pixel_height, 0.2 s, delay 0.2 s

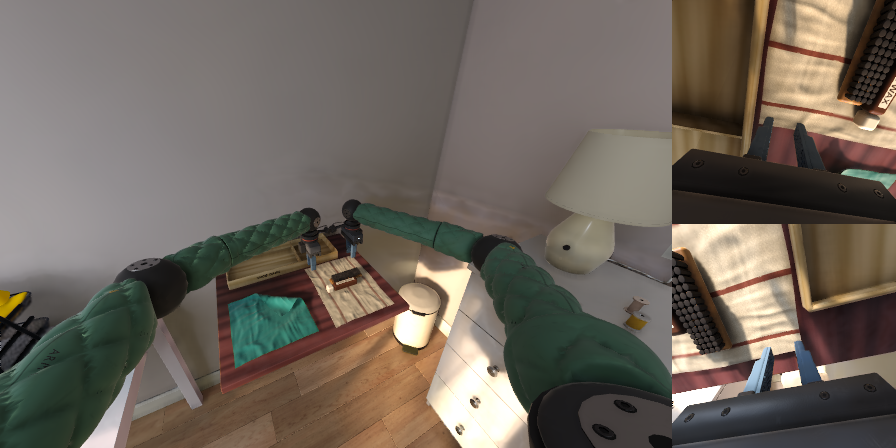R 67 606 848, 0 100 0, -43 0 90, 30. L -99 602 757, 1 100 -1, 43 -1 -90, 30. Base. Camera 649, 0 48 88, 100 0 0

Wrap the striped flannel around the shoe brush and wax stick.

R350256012501500500500 L309269013501499501500 B500500500
